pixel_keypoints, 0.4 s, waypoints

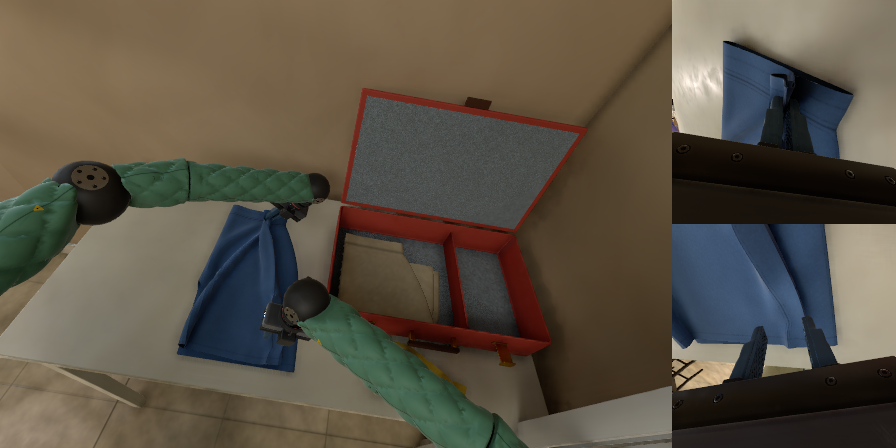R -138 263 720, -40 56 72, 91 32 26, 40. L -211 -24 992, -72 38 58, 68 54 50, 5. Base. Camera 799, 12 -64 -76

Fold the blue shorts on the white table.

R438623526423652531448653524 L458465501437490498433486503 B500500500
